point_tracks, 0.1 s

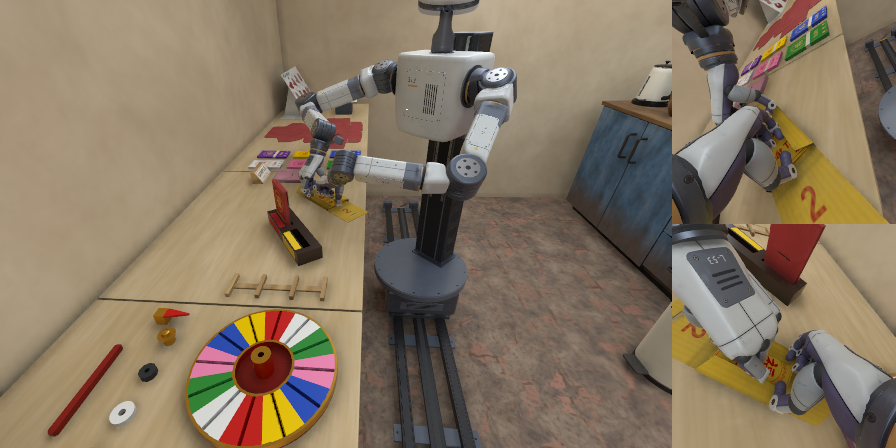R -64 -107 1129, 25 86 45, -75 47 -47, 21, tips 17 21 106, 17 72 108, 6 43 74, -10 40 66, -21 39 60. L -8 -76 1089, -2 77 63, 39 59 -71, 10, tips 18 -30 104, 17 -67 108, 7 -44 75, -10 -40 66, -21 -39 59. Base. Camera 525, -4 -84 -54
0: (307.3, 161.5, 1.075)
1: (321.5, 190.8, 1.138)
2: (312.6, 195.6, 1.119)
3: (0.017, 0.021, 0.106)
4: (0.017, 0.072, 0.108)
5: (0.006, 0.043, 0.074)
6: (-0.010, 0.040, 0.066)
7: (-0.021, 0.039, 0.060)
10: (333.2, 170.4, 1.013)
11: (334.3, 203.3, 1.078)
12: (330.9, 198.6, 1.100)
13: (0.018, -0.030, 0.104)
14: (0.017, -0.067, 0.108)
15: (0.007, -0.044, 0.075)
16: (-0.010, -0.040, 0.066)
17: (-0.021, -0.039, 0.059)
base: (0.000, 0.000, 0.000)

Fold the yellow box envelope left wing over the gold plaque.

0: (307.5, 163.3, 1.078)
1: (321.7, 192.3, 1.142)
2: (312.4, 197.4, 1.122)
3: (0.017, 0.021, 0.107)
4: (0.016, 0.075, 0.110)
5: (0.006, 0.043, 0.075)
7: (-0.021, 0.039, 0.059)
10: (333.2, 172.9, 1.018)
11: (334.8, 205.8, 1.082)
12: (331.7, 200.3, 1.107)
13: (0.017, -0.025, 0.109)
14: (0.017, -0.066, 0.107)
